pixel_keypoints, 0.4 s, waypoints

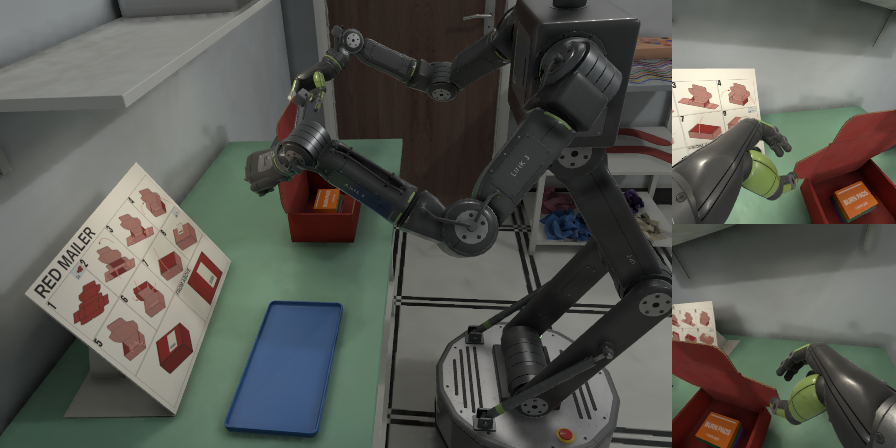R -76 -311 1404, -4 98 -22, -99 -1 15, 32, tips 15 23 124, 24 70 126, 6 70 125, -10 40 66, -21 39 59. L -122 -96 1078, 15 25 96, 99 0 -15, 30, tips 15 -25 124, 24 -70 125, 6 -71 125, -10 -40 66, -21 -39 60. Base. Camera 1517, -8 -84 -53

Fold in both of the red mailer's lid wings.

R473264500479325500463326499t500500500i500500500m500500500r500500500l500500500 L417396500448425500421426501t500501501i500499500m500500500r500500500l500500500 B500500500
